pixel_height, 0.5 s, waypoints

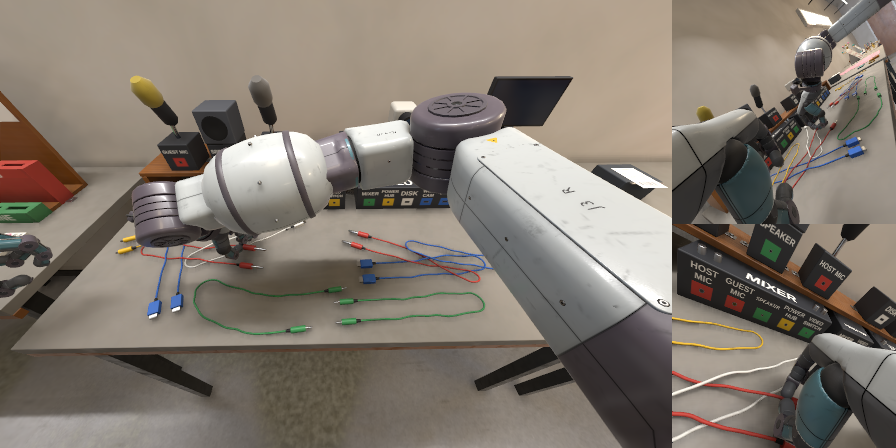R -241 459 369, 0 100 -1, 35 1 94, 0, tips 24 46 133, 28 66 135, 9 55 79. L -570 369 242, 39 86 32, -67 50 -54, 14, tips 24 -34 133, 26 -82 136, 8 -54 93. Base. Head 0 45. Camera 480, 0 71 71, 100 0 0

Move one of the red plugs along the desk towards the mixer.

R241241026500459500501t501507497i501493496m500500499 L040270111t500500500i500500500m500501500 B500500500
